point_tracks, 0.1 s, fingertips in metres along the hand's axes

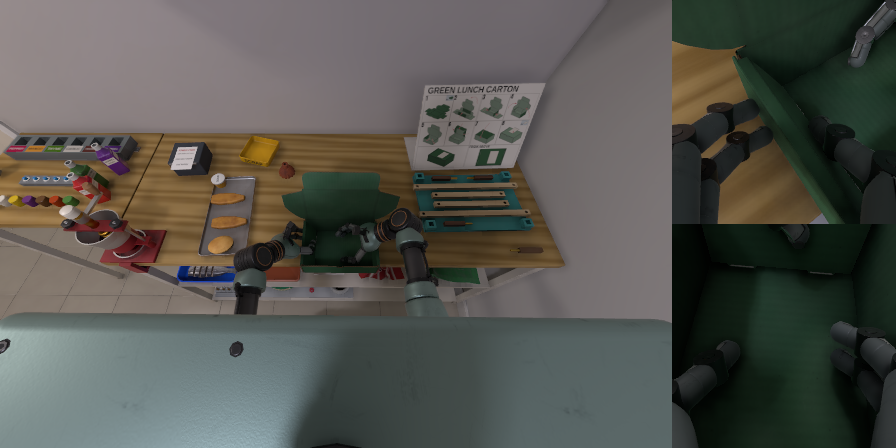R 23 76 798, -72 33 61, -9 -92 39, 70, tips 0 -43 145, 12 43 147, -12 45 146. L -100 47 785, 42 -17 89, 81 52 -28, 32, tips 0 28 145, 12 -27 147, -12 -16 147. Base. Head 1 62. Camera 761, 0 -47 -88
0: (370.9, 235.1, 0.724)
1: (343.2, 258.7, 0.780)
2: (340.6, 233.1, 0.815)
3 thumb: (0.000, -0.043, 0.145)
4 index: (0.012, 0.043, 0.147)
5 middle: (-0.012, 0.045, 0.146)
10: (282.1, 246.5, 0.678)
11: (310.7, 241.5, 0.778)
12: (298.5, 233.0, 0.792)
13 thumb: (0.000, 0.028, 0.145)
14 index: (0.012, -0.027, 0.147)
15 middle: (-0.012, -0.016, 0.147)
base: (0.000, 0.000, 0.000)
head: (0.010, 1.080)

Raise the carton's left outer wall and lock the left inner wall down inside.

0: (370.2, 237.8, 0.733)
1: (343.2, 260.9, 0.791)
2: (340.7, 235.3, 0.825)
3 thumb: (0.000, -0.044, 0.146)
5 middle: (-0.012, 0.043, 0.147)
10: (282.2, 246.2, 0.680)
11: (310.6, 241.3, 0.780)
12: (298.8, 233.0, 0.794)
13 thumb: (0.000, 0.029, 0.145)
14 index: (0.012, -0.026, 0.147)
15 middle: (-0.012, -0.012, 0.147)
